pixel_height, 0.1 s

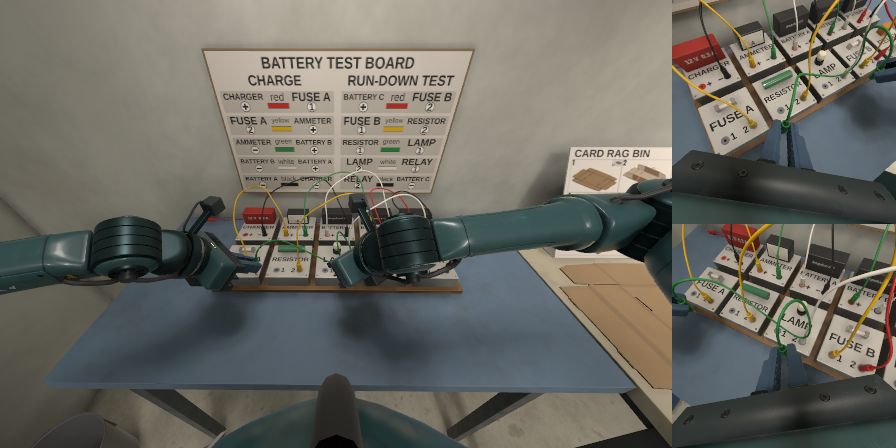R 18 343 308, -31 77 55, 81 -9 58, 11. L -172 347 309, 38 75 54, 75 9 -66, 10. Base. Head 0 38. Camera 469, 0 62 79, 100 0 0

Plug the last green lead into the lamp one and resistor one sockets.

R331260113506506510489 L257261110505495490490 B500500500 E500499
